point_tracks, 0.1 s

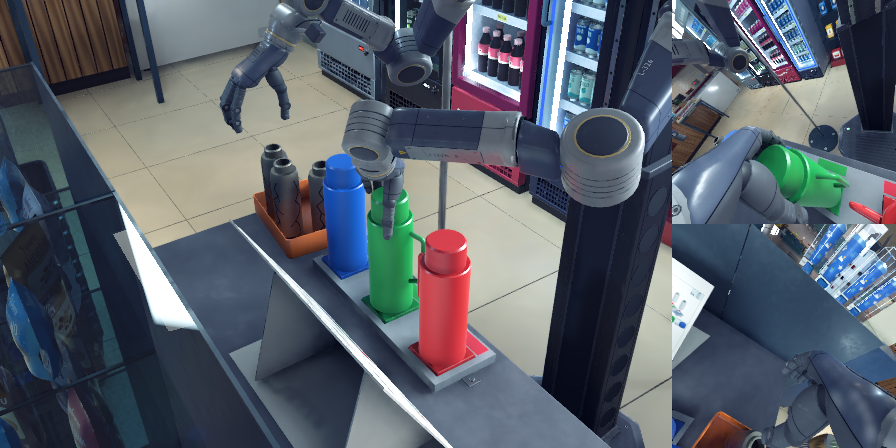R -139 -194 1284, 5 83 55, -90 28 -33, 79, tips 15 0 124, 21 93 125, 4 93 125, -12 94 121, -27 92 108. L 91 -17 1155, 6 83 55, -17 55 -82, 86, tips 15 4 124, 21 -97 125, 4 -98 125, -13 -97 122, -28 -98 106. Base. Camera 844, -6 -83 -55
0: (251.9, 55.3, 1.218)
1: (284.3, 111.9, 1.301)
2: (234.4, 124.2, 1.268)
3: (0.015, 0.000, 0.124)
4: (0.021, 0.093, 0.125)
5: (0.004, 0.093, 0.125)
6: (-0.012, 0.094, 0.121)
7: (-0.027, 0.092, 0.108)
10: (388.9, 148.6, 1.089)
11: (386.4, 231.0, 1.112)
12: (393.1, 196.3, 1.199)
13: (0.015, 0.004, 0.124)
14: (0.021, -0.097, 0.125)
15: (0.004, -0.098, 0.125)
16: (-0.013, -0.097, 0.122)
17: (-0.028, -0.098, 0.106)
base: (0.000, 0.000, 0.000)

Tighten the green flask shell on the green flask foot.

0: (251.8, 55.3, 1.219)
1: (284.1, 111.9, 1.302)
2: (234.4, 124.1, 1.269)
6: (-0.012, 0.094, 0.122)
7: (-0.028, 0.095, 0.107)
10: (389.2, 148.8, 1.090)
11: (401.2, 230.0, 1.113)
12: (380.3, 197.4, 1.199)
16: (-0.013, -0.098, 0.122)
17: (-0.028, -0.097, 0.106)
